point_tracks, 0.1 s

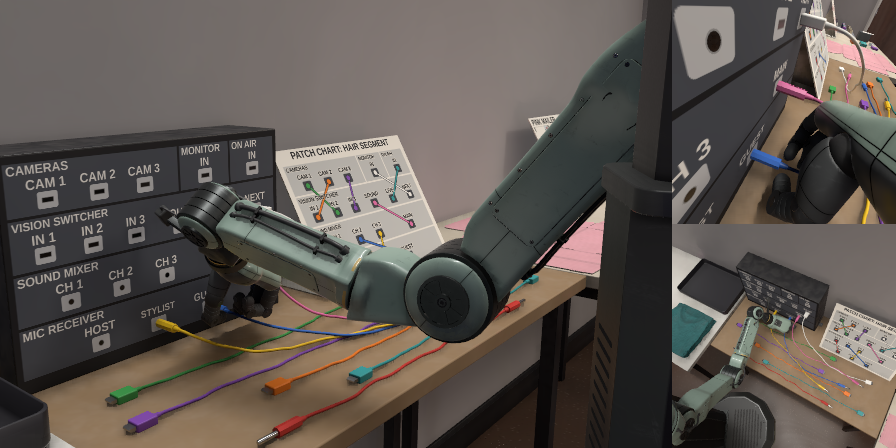R -171 154 1124, -30 85 43, 62 -17 77, 10, tips 22 36 129, 23 77 131, 8 52 89, -13 48 79. Base. Camera 1205, 0 -98 -22
0: (246.7, 256.7, 1.072)
1: (221.3, 321.4, 1.112)
2: (235.0, 316.3, 1.135)
3: (0.022, 0.036, 0.129)
4: (0.023, 0.077, 0.131)
5: (0.008, 0.052, 0.089)
6: (-0.013, 0.048, 0.079)
base: (0.000, 0.000, 0.000)

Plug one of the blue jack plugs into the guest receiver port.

0: (249.7, 251.0, 1.065)
1: (224.0, 316.3, 1.105)
2: (237.9, 311.2, 1.128)
3: (0.022, 0.035, 0.129)
4: (0.023, 0.078, 0.131)
